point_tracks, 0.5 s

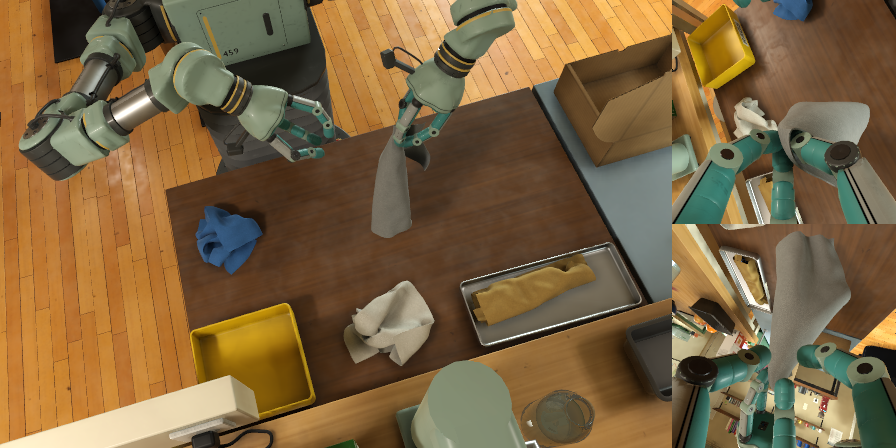R -30 -145 971, 79 36 50, 17 -91 39, 26, tips 0 -21 147, 18 10 147, -18 11 146. L 115 -150 961, -40 62 67, -31 -78 54, 0, tips 0 7 148, 4 -5 147, -6 -5 148. Base. Camera 1953, -7 -41 -91
0: (258.6, 107.9, 0.912)
1: (315.5, 151.0, 0.962)
2: (320.3, 128.7, 0.980)
3: (0.000, -0.021, 0.147)
4: (0.018, 0.010, 0.147)
5: (-0.018, 0.011, 0.146)
10: (438.6, 80.4, 0.880)
11: (399.8, 131.6, 0.967)
12: (404.1, 139.7, 0.956)
13: (0.000, 0.007, 0.148)
14: (0.004, -0.005, 0.147)
15: (-0.006, -0.005, 0.148)
base: (0.000, 0.000, 0.000)

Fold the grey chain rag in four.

0: (235.0, 125.3, 0.911)
1: (287.2, 170.3, 0.975)
2: (293.0, 147.8, 0.991)
3: (0.000, -0.020, 0.147)
4: (0.018, 0.011, 0.147)
10: (421.5, 80.4, 0.876)
11: (388.9, 130.9, 0.973)
12: (400.7, 150.7, 0.940)
13: (0.000, -0.020, 0.131)
14: (-0.024, 0.013, 0.122)
15: (0.024, 0.013, 0.122)
